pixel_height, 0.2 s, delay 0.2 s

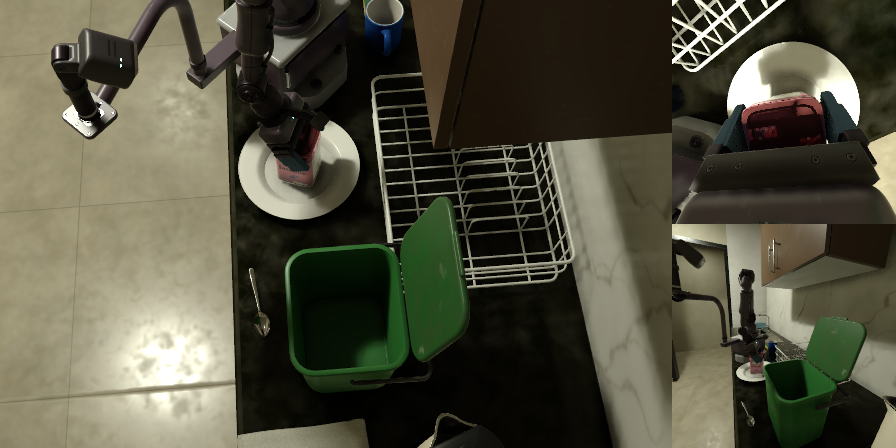R -64 1332 798, 48 86 -15, -30 0 -95, 81. Camera 1438, 0 90 43, 100 1 0

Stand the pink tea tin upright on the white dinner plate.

R305146099500500500490
